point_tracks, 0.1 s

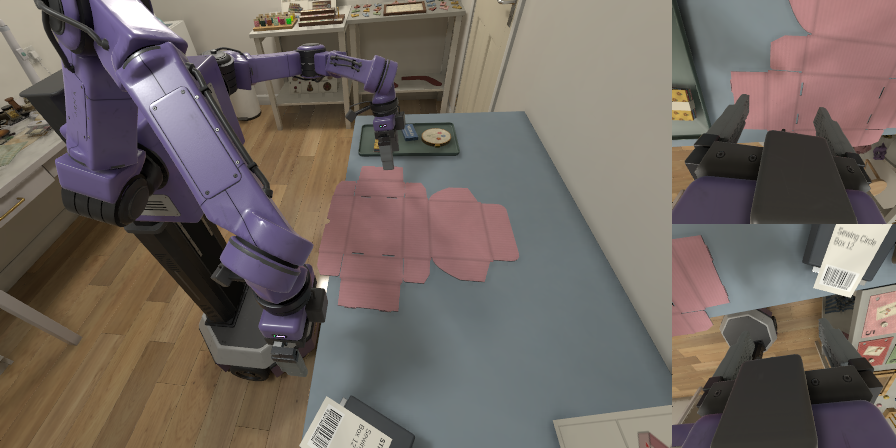R -49 168 472, 10 67 73, -13 74 -66, 94. L 153 -189 854, 23 77 60, -27 64 -71, 94. Base. Camera 623, -10 -67 -73
0: (285.7, 293.0, 0.384)
1: (309.5, 299.2, 0.510)
2: (294.7, 372.2, 0.434)
10: (384.3, 112.3, 0.782)
11: (387.0, 165.3, 0.813)
12: (393.1, 145.3, 0.895)
base: (0.000, 0.000, 0.000)

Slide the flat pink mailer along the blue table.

0: (285.6, 292.8, 0.384)
1: (309.4, 299.1, 0.510)
2: (294.7, 372.2, 0.434)
10: (388.0, 109.8, 0.785)
11: (394.9, 161.4, 0.829)
12: (396.7, 137.9, 0.903)
